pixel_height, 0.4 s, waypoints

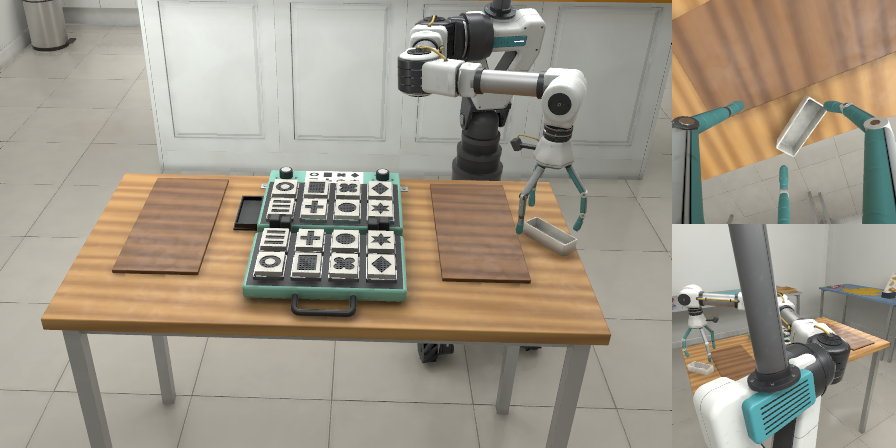R 467 898 1452, 0 100 0, 81 0 59, 136, tips 0 -74 200, 64 37 200, -64 37 200. Base. Camera 976, 0 53 85, 100 0 0

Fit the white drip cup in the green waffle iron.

R541221069500501500523t500488500i510505500m490505500
